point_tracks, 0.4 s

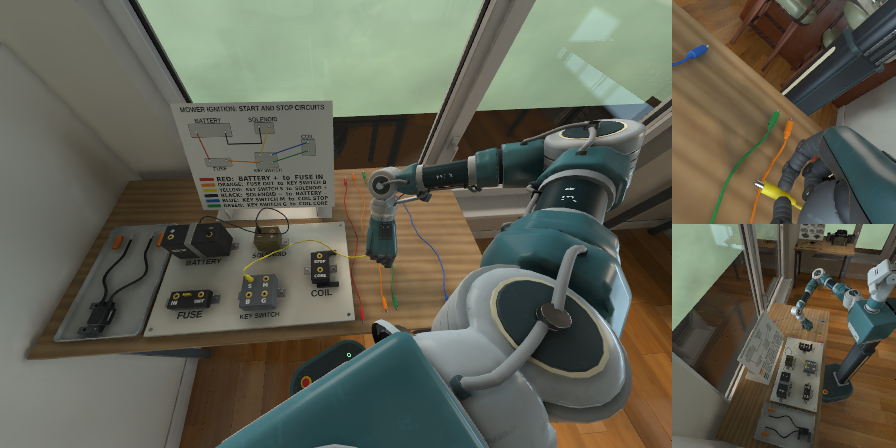R 127 92 644, -6 52 85, 5 86 -52, 0, tips 17 36 107, 20 55 109, 7 45 63, -10 43 56, -22 41 51. Base. Head -29 57. Camera 645, 0 -54 -84
0: (390.7, 235.6, 0.542)
1: (378.7, 252.0, 0.649)
2: (379.7, 258.4, 0.639)
3: (0.017, 0.036, 0.107)
4: (0.020, 0.055, 0.109)
5: (0.007, 0.045, 0.063)
6: (-0.010, 0.043, 0.056)
7: (-0.022, 0.041, 0.051)
base: (0.000, 0.000, 0.000)
head: (-0.499, 1.001)

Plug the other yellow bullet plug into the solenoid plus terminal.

0: (386.5, 242.3, 0.565)
1: (383.1, 256.8, 0.672)
2: (385.0, 263.0, 0.662)
3: (0.019, 0.045, 0.102)
4: (0.021, 0.044, 0.102)
5: (0.007, 0.044, 0.063)
6: (-0.010, 0.042, 0.057)
head: (-0.498, 1.000)
